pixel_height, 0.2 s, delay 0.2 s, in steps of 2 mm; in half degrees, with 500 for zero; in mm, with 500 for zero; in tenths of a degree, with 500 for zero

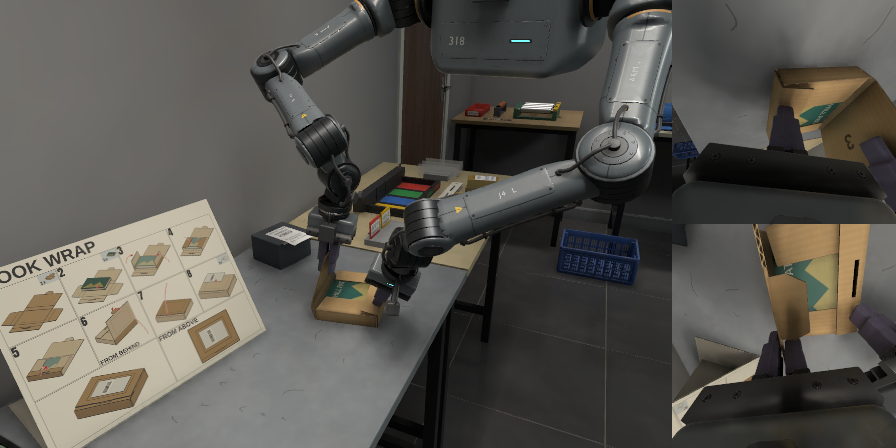R -30 476 914, -14 99 7, 96 15 -25, 11. L 80 542 883, -22 82 53, -90 -38 22, 0. Base. Camera 1392, -1 38 92, 100 2 0

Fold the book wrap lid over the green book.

R332266456498500494489 L380302419499499499501 B500500500
